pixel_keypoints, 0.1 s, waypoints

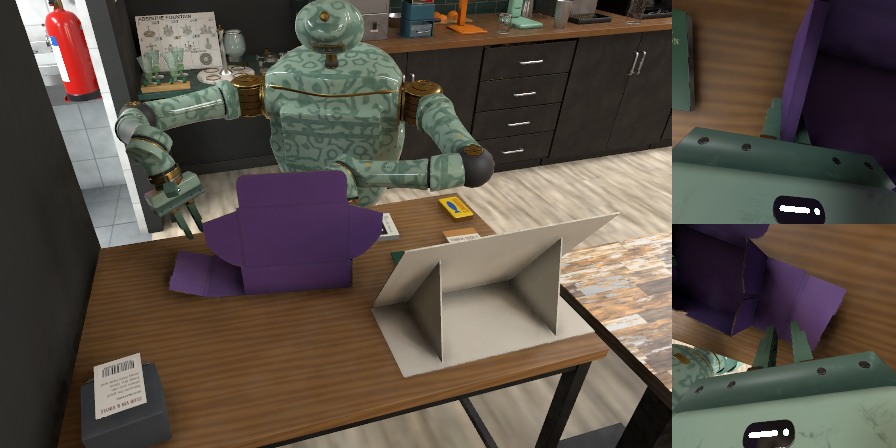R -318 14 1089, 31 83 47, -75 52 -41, 20. L 25 84 1176, 3 96 27, -99 6 -9, 9. Base. Camera 739, -1 -83 -55

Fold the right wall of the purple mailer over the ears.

R318442507352507494337517502 L508483506505555503514554503 B500500500
